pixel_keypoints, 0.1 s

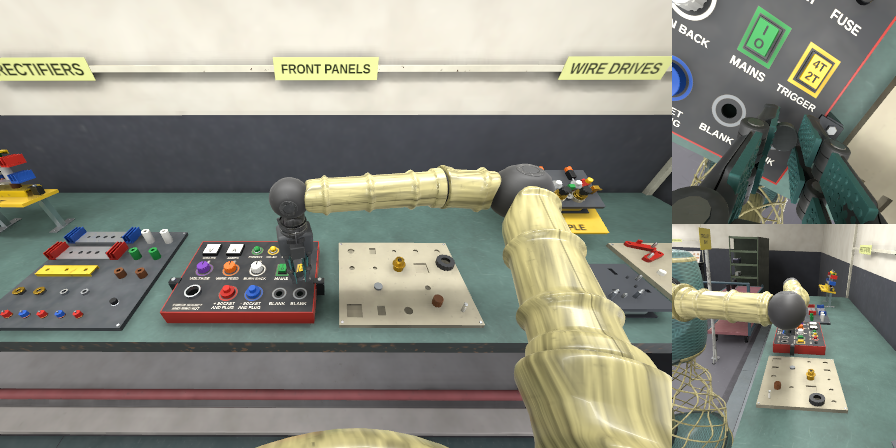R -98 127 699, 0 79 62, 97 -16 20, 21. Base. Head -12 38. Camera 1441, 0 -79 -61

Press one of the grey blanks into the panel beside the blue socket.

R441527485443579489451577484 B500500500 E500500
